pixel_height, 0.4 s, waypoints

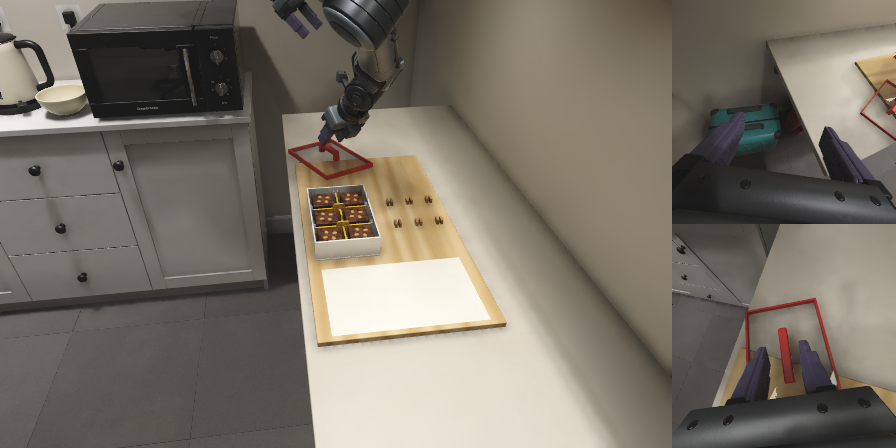R -13 547 1079, -36 79 50, 85 4 53, 38. L -78 404 1525, 68 68 -26, -36 0 -93, 94. Base. Camera 626, 0 61 80, 100 0 0

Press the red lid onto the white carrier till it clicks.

R329139071500500500500 L310027221
